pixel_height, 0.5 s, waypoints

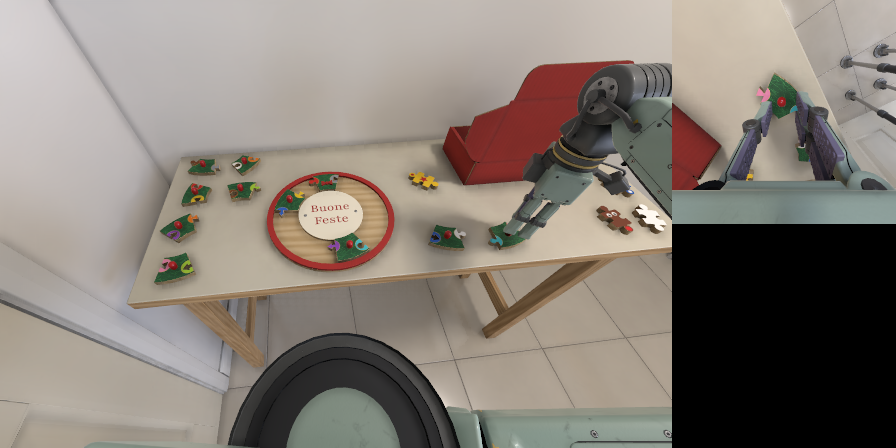R 358 411 335, 0 100 0, -42 -1 -91, 30. Camera 471, 0 78 62, 100 0 0

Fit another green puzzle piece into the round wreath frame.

R512227032
